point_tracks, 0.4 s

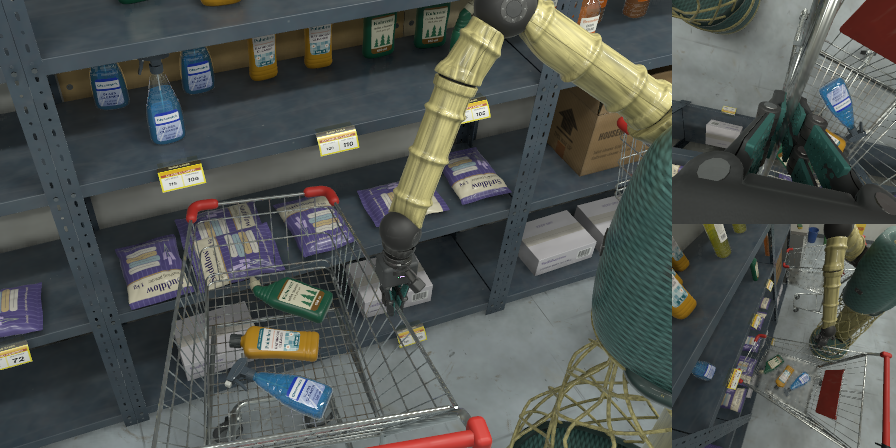R 129 179 1701, -2 72 69, -95 21 -24, 8. Camera 1677, 1 -72 -69
0: (395.5, 265.7, 1.618)
1: (397.4, 300.0, 1.704)
2: (385.9, 302.8, 1.698)

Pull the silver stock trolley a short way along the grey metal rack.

0: (416.4, 263.9, 1.622)
1: (415.6, 298.6, 1.708)
2: (407.6, 300.7, 1.703)
